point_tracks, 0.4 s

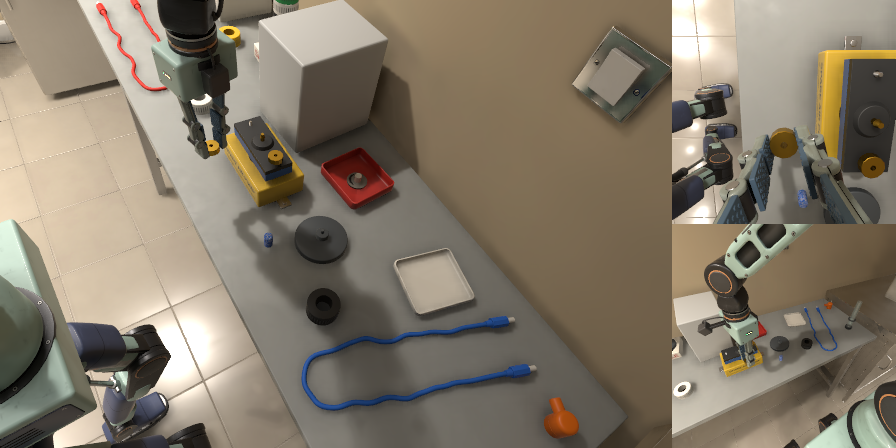R -211 -140 710, -12 55 82, 68 -56 48, 25. Base. Camera 675, 14 -55 -82
0: (199.2, 80.3, 0.611)
1: (198.2, 145.9, 0.699)
2: (220.1, 133.5, 0.720)
base: (0.000, 0.000, 0.000)

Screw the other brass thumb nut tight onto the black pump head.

0: (223.2, 49.6, 0.629)
1: (229.4, 118.9, 0.718)
2: (229.3, 104.7, 0.737)
